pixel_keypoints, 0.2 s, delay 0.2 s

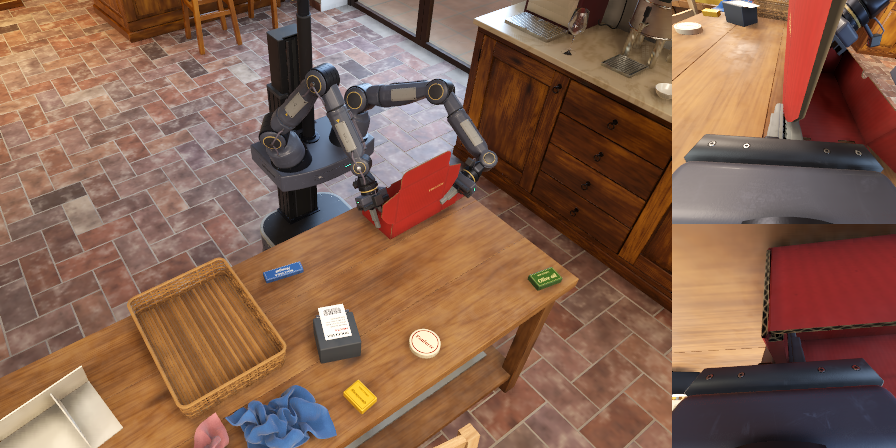R 157 -2 1889, 31 90 30, 81 -42 42, 10. L 384 -88 1922, -76 64 -12, -59 -59 56, 3. Base. Camera 2112, 0 -71 -71

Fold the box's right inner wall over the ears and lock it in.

R533456505540503506545500503 L628431499603461498605464501 B500500500
